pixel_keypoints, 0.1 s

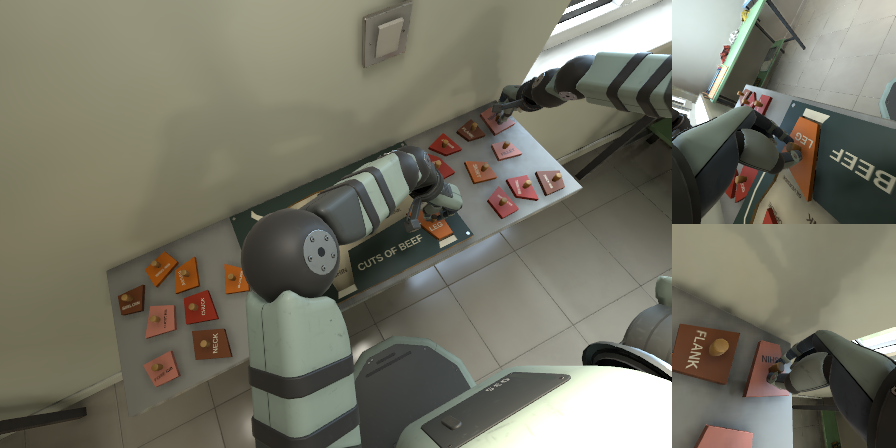R 423 -276 787, 7 41 91, 7 -91 41, 4, tips 13 28 105, 13 52 106, 6 37 62, -9 34 55. L 216 -15 661, -1 42 91, -100 8 -4, 5, tips 13 -25 104, 13 -48 105, 5 -37 60, -8 -34 53. Base. Camera 649, -6 -42 -91

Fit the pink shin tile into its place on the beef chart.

R684280500663342502661336498t500505499i500496500m500500500r500500499 L618447507594491506602490506t501498500i500502500m500500500r500500500 B500500500
